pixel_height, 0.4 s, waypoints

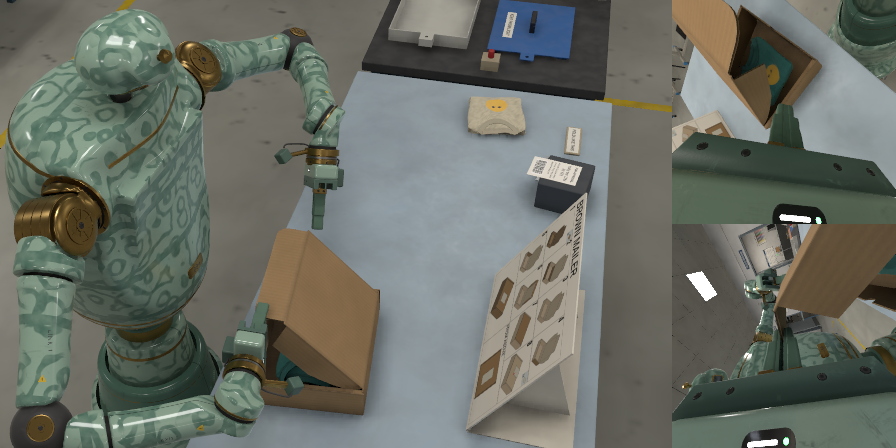R -145 1138 1061, 14 -1 99, -9 100 2, 2. L -54 1181 1343, -8 82 -57, -23 54 81, 0. Base. Camera 1366, -1 66 75, 100 1 0

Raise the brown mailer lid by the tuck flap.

R259313223500500493498 L317222186 B500500500
